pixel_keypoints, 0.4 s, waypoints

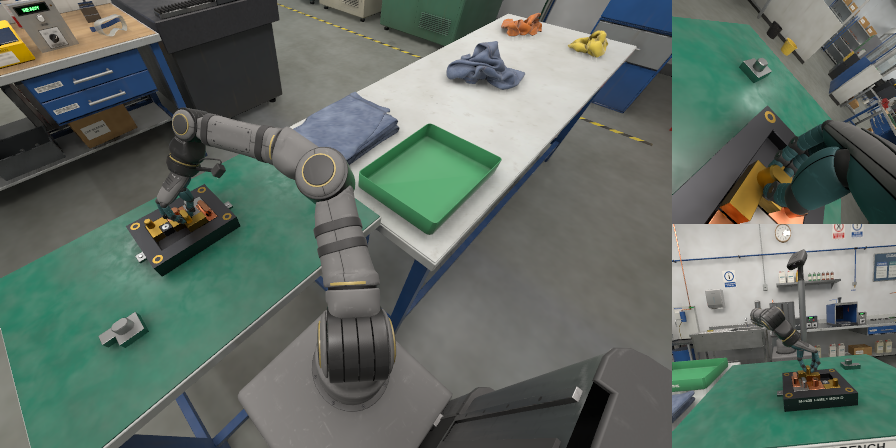R -359 -20 678, -1 61 79, -73 54 -43, 9, tips 12 28 104, 20 49 105, 4 50 105. Base. Camera 599, 0 -61 -79

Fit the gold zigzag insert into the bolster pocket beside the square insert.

R328435511355486506347493512t503523490i498489496m500490495 B500500499
